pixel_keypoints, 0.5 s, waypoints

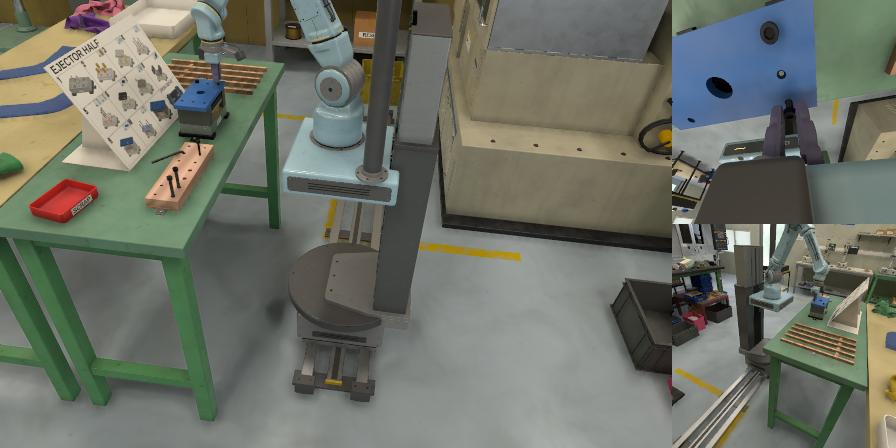R -371 -455 1547, -4 77 63, 14 -62 77, 12. Base. Camera 1597, 4 -77 -63

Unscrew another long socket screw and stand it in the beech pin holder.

R371183449375247454377243450 B500500500
